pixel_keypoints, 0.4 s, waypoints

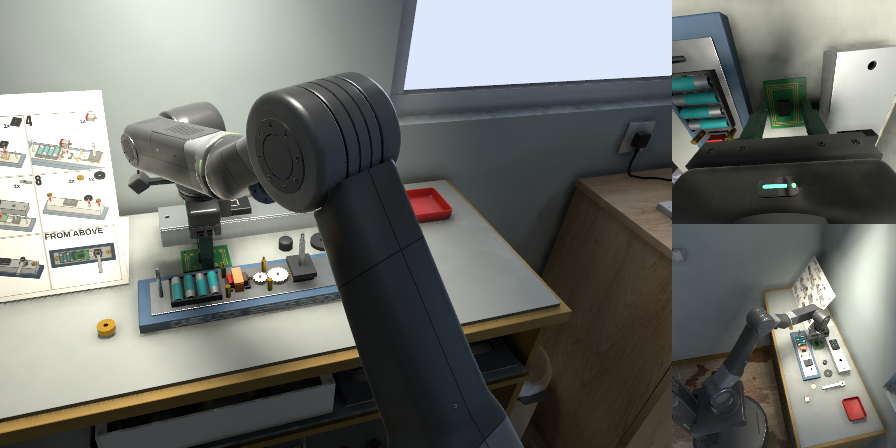R -221 48 878, -7 81 58, -31 -57 76, 50. Base. Camera 587, 7 -81 -58

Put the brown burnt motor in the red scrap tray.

R368412440376529443371491447 B500500500
